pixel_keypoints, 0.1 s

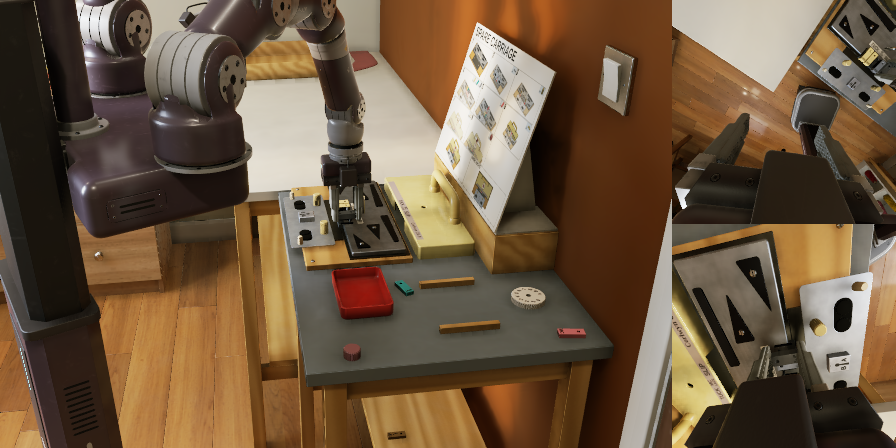R 21 -22 1485, 2 89 45, -99 7 -11, 35. L -228 -313 1551, 1 90 44, 52 37 -77, 94. Base. Camera 688, -1 -90 -45

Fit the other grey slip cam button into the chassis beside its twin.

R509404499520485498497488499 L388194500 B500500500
